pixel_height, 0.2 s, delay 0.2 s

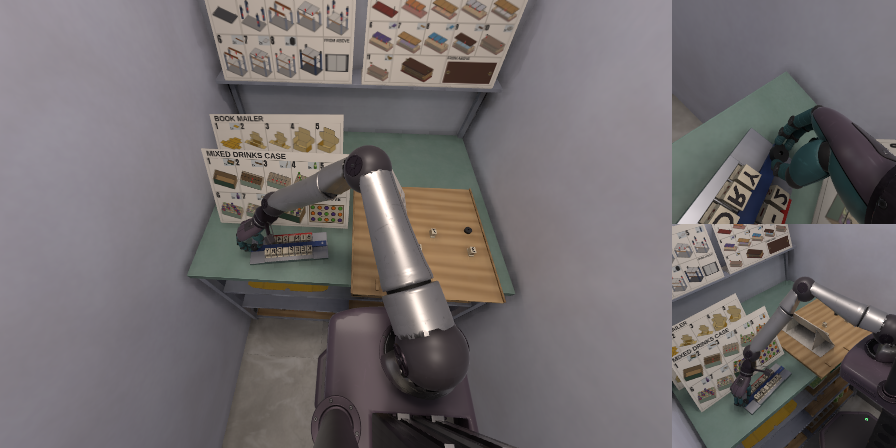R -300 797 411, -3 100 -1, -98 -3 -20, 19, tips 15 30 124, 24 64 125, 6 64 125, -10 40 62, -21 39 56. Base. Head 3 57. Camera 842, 0 84 54, 100 0 0

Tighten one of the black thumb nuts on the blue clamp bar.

R253246045500603501485t504526490i498488496m500487495r500500496l500501497 B500500500
